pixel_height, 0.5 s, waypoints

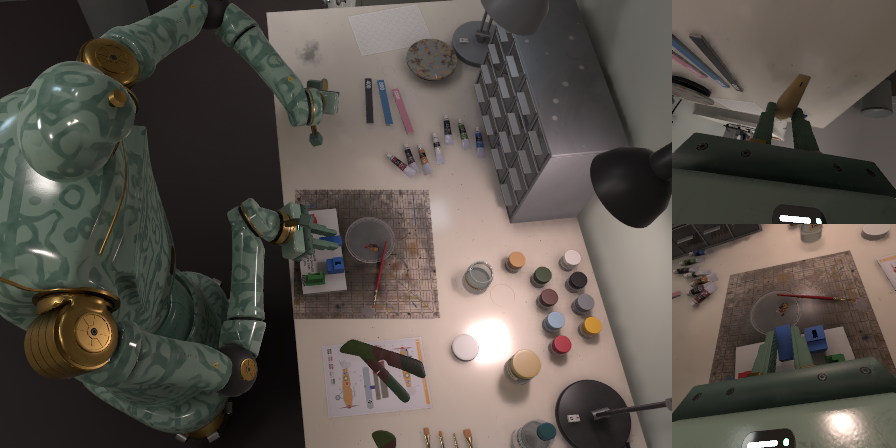R 26 1282 582, 78 62 10, 13 1 -99, 21. L 0 1287 969, 16 71 69, -98 7 17, 24. Base. Camera 1354, 3 90 44, 100 -3 0

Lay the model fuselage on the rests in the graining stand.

R334268085500500500480 L313112083473436482499
